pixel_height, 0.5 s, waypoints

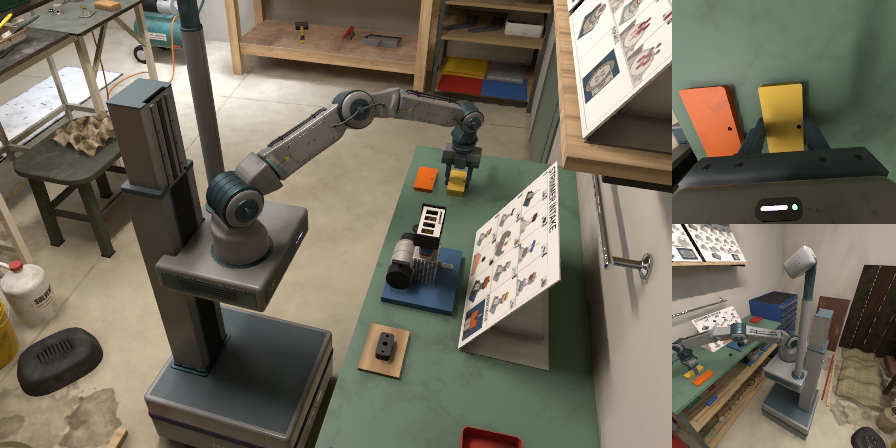R 374 971 1389, 0 100 1, 96 0 -28, 50. Base. Camera 987, 0 63 77, 100 0 0

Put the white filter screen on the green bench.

R457178026500500500522 B500500500
